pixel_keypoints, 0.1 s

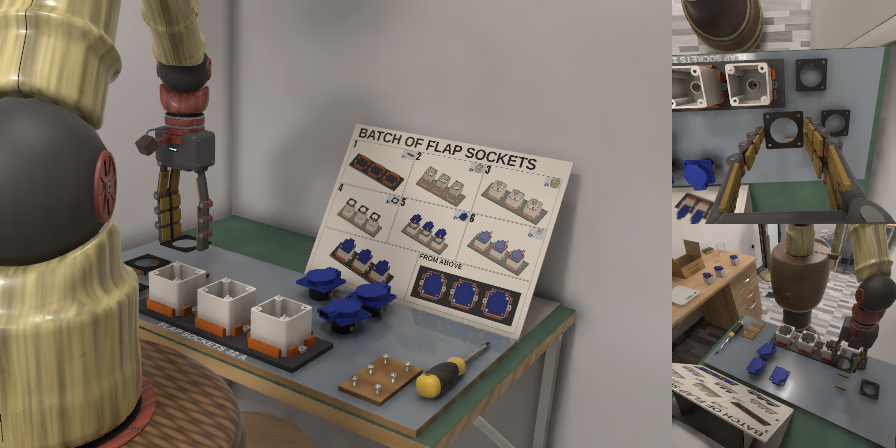R -252 17 1348, -5 95 32, -82 -22 52, 62. Camera 559, 5 -95 -31

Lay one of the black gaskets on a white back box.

R347407470364521471330506470
